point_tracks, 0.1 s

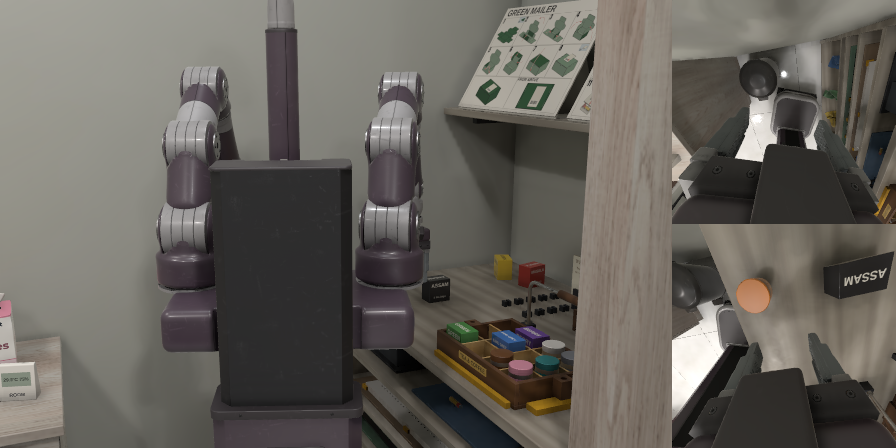R 174 131 1739, 3 98 21, 94 -10 34, 67. L -255 86 1759, 1 98 22, 100 -1 2, 94. Base. Camera 605, -1 -97 -22
0: (407.0, 228.7, 1.714)
1: (390.9, 279.6, 1.725)
2: (423.5, 275.1, 1.754)
10: (228.2, 210.2, 1.733)
11: (253.7, 258.2, 1.760)
12: (206.8, 258.8, 1.758)
base: (0.000, 0.000, 0.000)

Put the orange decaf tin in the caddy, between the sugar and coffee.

0: (392.8, 226.2, 1.754)
1: (376.7, 275.7, 1.766)
2: (408.8, 271.5, 1.796)
10: (228.1, 210.3, 1.733)
11: (253.6, 258.2, 1.760)
12: (206.7, 258.9, 1.758)
